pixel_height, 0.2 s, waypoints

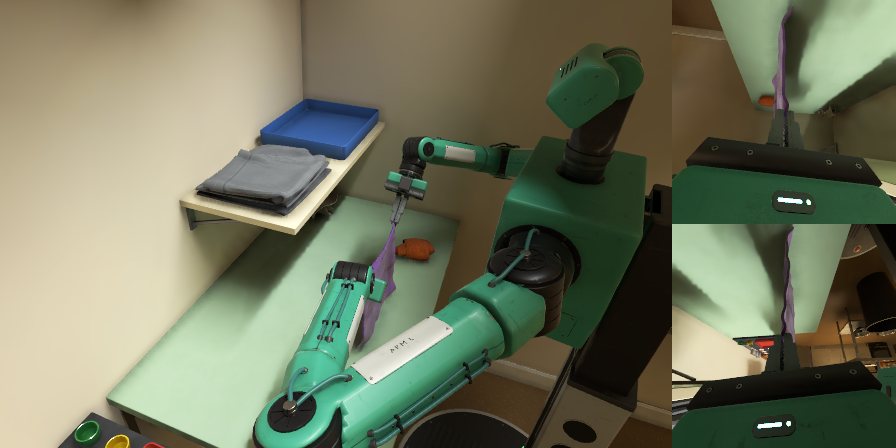R 179 678 1027, -31 76 -57, 92 10 -37, 2. L 82 712 779, 20 70 69, -92 -10 37, 3. Base. Camera 953, 1 56 83, 100 -2 0

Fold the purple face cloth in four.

R388220260501501503498 L357289226500500503497 B500500500
